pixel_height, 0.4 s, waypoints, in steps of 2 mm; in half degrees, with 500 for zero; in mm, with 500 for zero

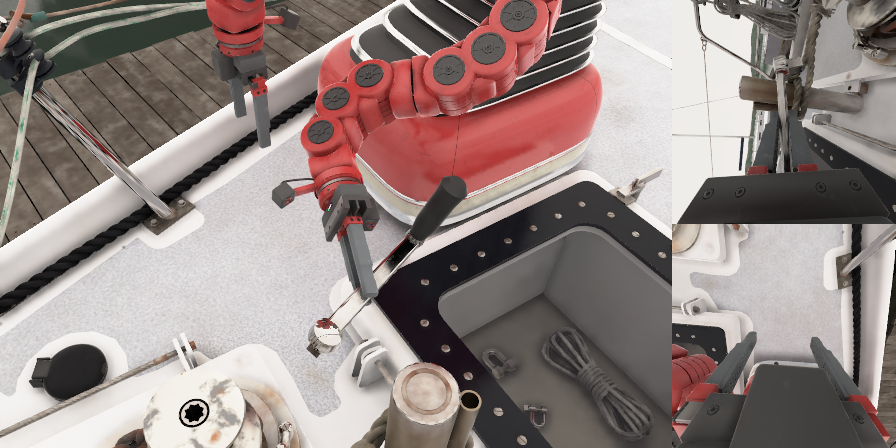R -136 562 751, 0 100 0, -50 0 86, 80. L 33 584 439, 20 20 -96, -31 94 13, 13. Camera 877, 0 73 69, 100 1 0

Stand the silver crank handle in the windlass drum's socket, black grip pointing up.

R251123158 L298319155493533455487
